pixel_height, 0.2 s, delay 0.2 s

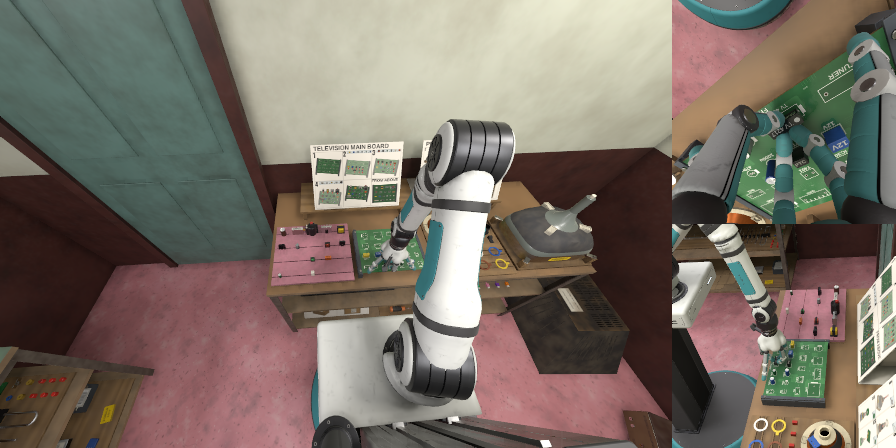R 225 848 442, 0 100 0, -8 0 100, 11, tips 0 -13 146, 90 -29 145, 8 11 146, -8 11 146, -95 -31 143. Base. Camera 909, 0 79 61, 100 0 0

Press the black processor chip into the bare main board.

R388263057500500500489t500512493i500500500m497489494r503491495l495498497 B500500500
